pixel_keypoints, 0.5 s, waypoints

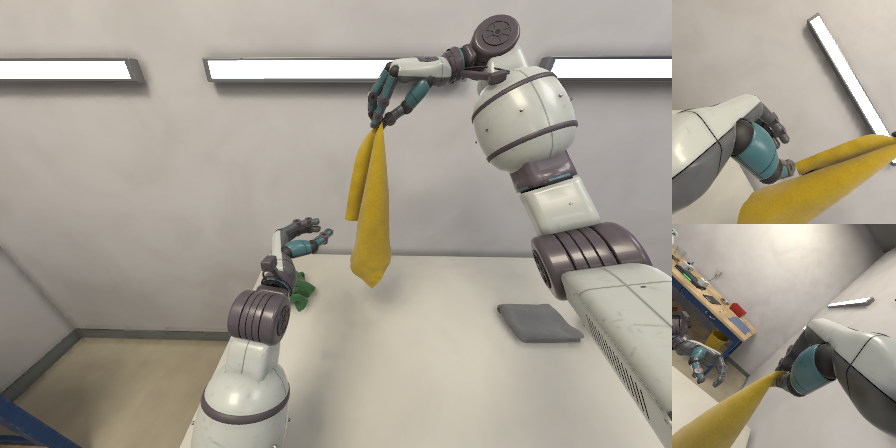R 101 -244 530, -52 64 57, -86 -36 -37, 0, tips 22 48 153, 30 65 155, 6 60 153. L -42 14 574, 75 -38 54, 66 38 -65, 32, tips 22 -32 153, 30 -84 155, 6 -84 155. Base. Head 0 30. Camera 1525, 0 -87 -50

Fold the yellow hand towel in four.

R578267500t504537482i498472486m501492495 L444521558492504535484493530t500500500i500500500 B500500500 E500501
